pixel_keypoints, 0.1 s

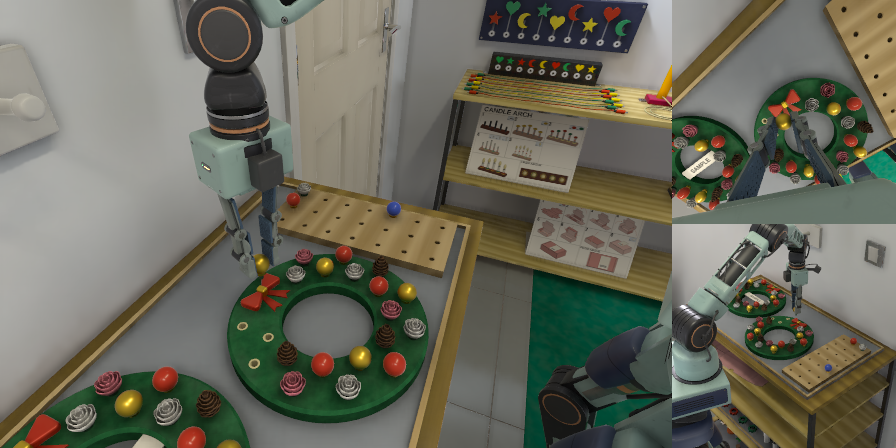R -104 42 537, -1 80 60, 71 -42 57, 24. Base. Camera 471, 1 -81 -59

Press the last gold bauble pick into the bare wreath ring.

R403468403405600418427576415 B500500500
